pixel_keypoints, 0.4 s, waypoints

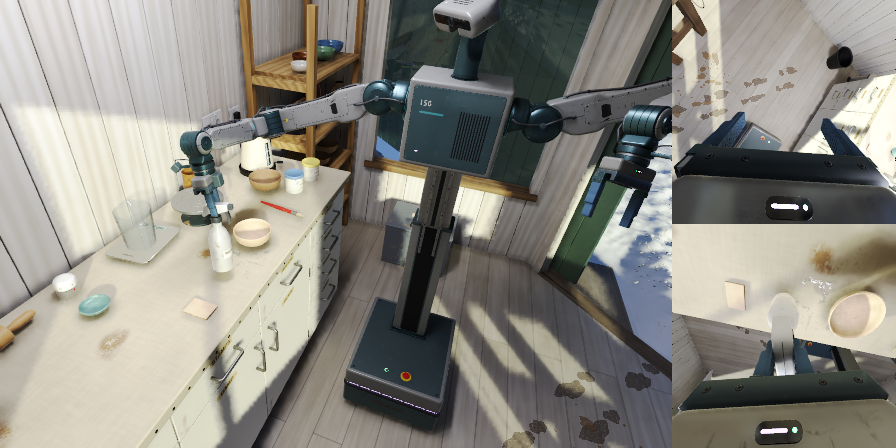R -370 -43 1220, 14 89 43, 10 -44 89, 23. L 597 -16 871, -27 94 20, -92 -20 -33, 110. Camera 919, 5 -82 -57

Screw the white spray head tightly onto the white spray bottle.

R362440425375502420377499406 L791410499747480499788497500
